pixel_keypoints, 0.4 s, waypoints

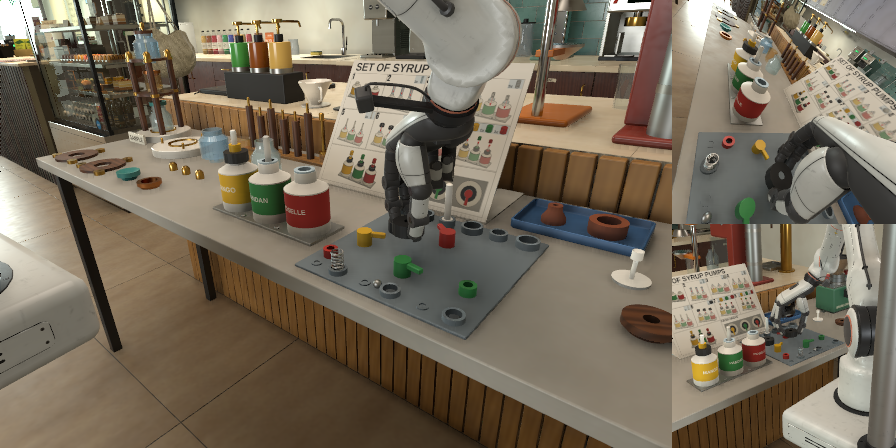R 112 -7 673, 4 91 41, -14 -40 90, 40, tips 21 35 176, 34 96 178, 9 97 178, -14 58 84, -30 57 76. Base. Camera 338, -4 -91 -41

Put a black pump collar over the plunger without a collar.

R532311527539434538526422513t501515497i499492498m500492498r499501496l500501497 B500500500
